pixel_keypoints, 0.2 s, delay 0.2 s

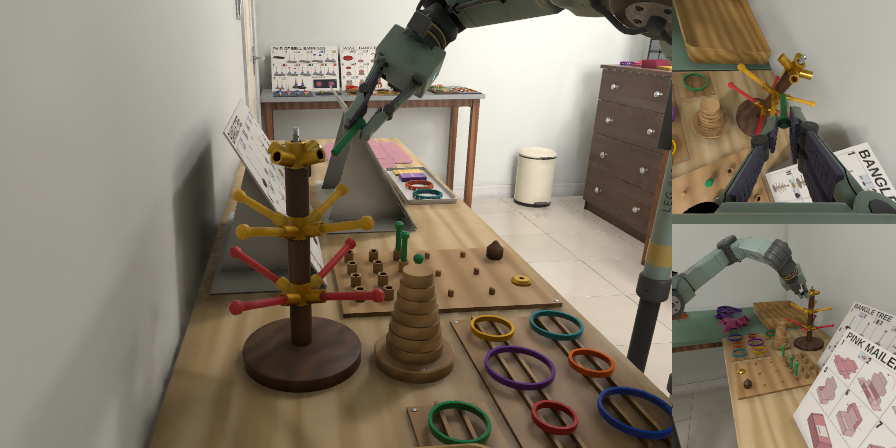R 34 -135 724, -56 77 -31, -83 -53 16, 14. Base. Camera 399, 0 -94 -34

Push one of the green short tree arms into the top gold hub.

R562256486518346476506333473
